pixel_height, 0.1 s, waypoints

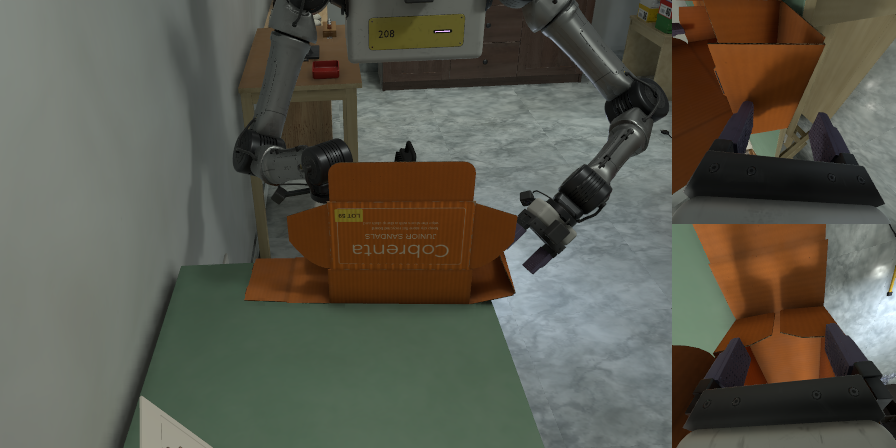R -35 691 1054, 1 100 1, 4 -1 100, 93. L 331 717 1025, -71 65 -26, 68 73 -4, 70. Base. Camera 783, -2 53 85, 100 4 0

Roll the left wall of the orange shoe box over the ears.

R331243080502500500501 L512256058502502507501 B500500500
